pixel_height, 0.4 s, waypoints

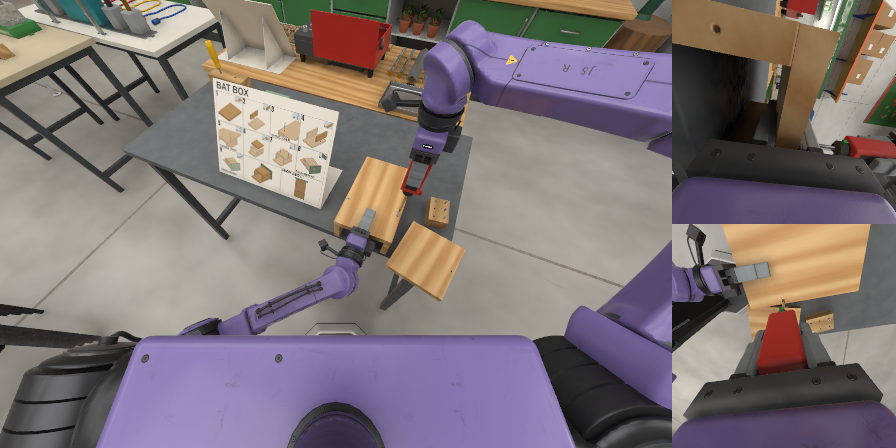R 178 370 343, 4 100 -2, 39 0 92, 46. L 97 557 345, 41 0 91, 0 -100 0, 22. Base. Head 0 60. Camera 636, 0 87 50, 100 0 0

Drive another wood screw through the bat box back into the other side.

R414175252499501501490 L368215079502500499478 B500500500
